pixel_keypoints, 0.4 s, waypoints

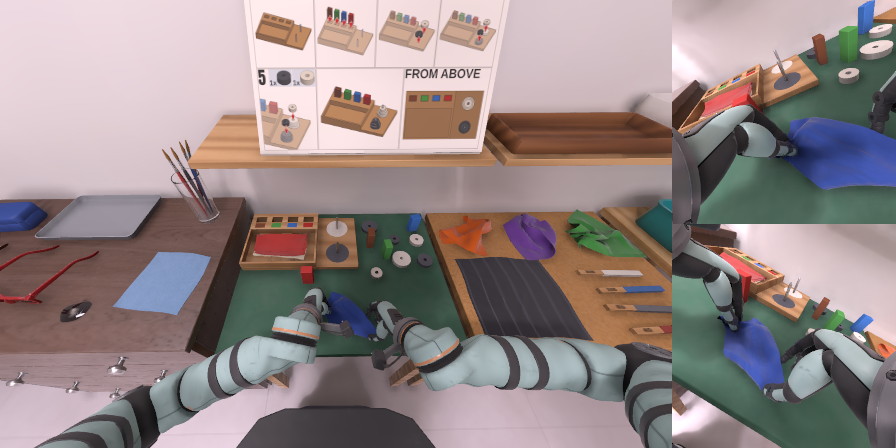R 80 235 523, -37 62 69, -1 -75 66, 23, tips 13 14 104, 13 64 105, 5 37 62. L -21 211 555, 33 57 75, 25 72 -65, 0, tips 13 -36 106, 13 -48 105, 5 -38 53. Base. Head 0 37. Camera 568, 0 -67 -75

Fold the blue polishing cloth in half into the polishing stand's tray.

R567617484538663482535629491t500499500i500500500m500500500 L470597489492631485490615494t501484494i502513495m500500500 B500500500
